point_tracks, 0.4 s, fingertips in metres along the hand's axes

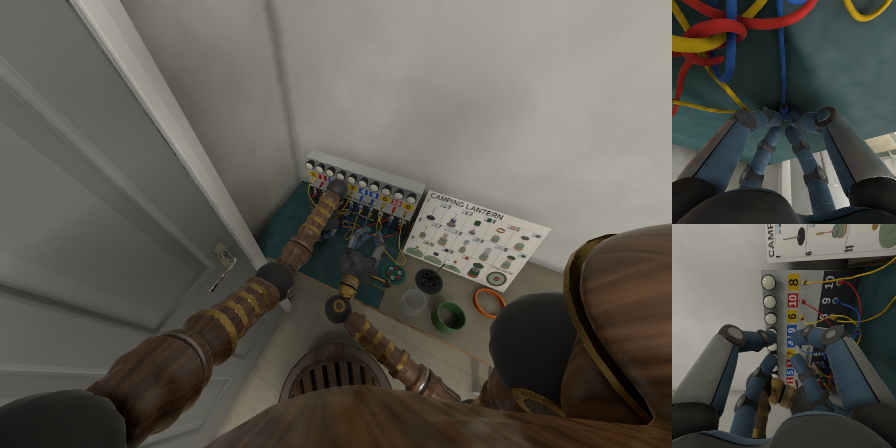R 129 46 813, 44 -73 52, -63 16 76, 36, tips 0 -28 179, 28 0 178, 0 28 179, -28 0 179. L -91 56 1041, -34 66 67, 89 46 -1, 15, tips 0 18 179, 17 -1 179, 0 -17 179, -16 0 179. Base. Head -10 54. Camera 904, 0 -58 -81
0: (357.9, 262.9, 0.751)
1: (376.5, 234.7, 0.792)
2: (364.9, 236.5, 0.834)
3 thumb: (0.000, -0.028, 0.179)
4 index: (0.028, 0.000, 0.178)
5 middle: (0.000, 0.028, 0.179)
6 ring: (-0.028, 0.000, 0.179)
10: (323.3, 217.5, 0.961)
11: (318.7, 236.8, 1.041)
12: (312.1, 233.3, 1.041)
13 thumb: (0.000, 0.018, 0.179)
14 index: (0.017, -0.001, 0.179)
15 middle: (0.000, -0.017, 0.179)
16 ring: (-0.016, 0.000, 0.179)
base: (0.000, 0.000, 0.000)
head: (-0.183, 0.948)

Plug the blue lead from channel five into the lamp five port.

10: (323.3, 217.6, 0.962)
11: (317.3, 236.1, 1.041)
12: (313.5, 234.1, 1.042)
13 thumb: (0.000, 0.017, 0.178)
14 index: (0.006, 0.000, 0.179)
15 middle: (0.000, -0.008, 0.178)
16 ring: (-0.006, 0.000, 0.179)
head: (-0.182, 0.947)
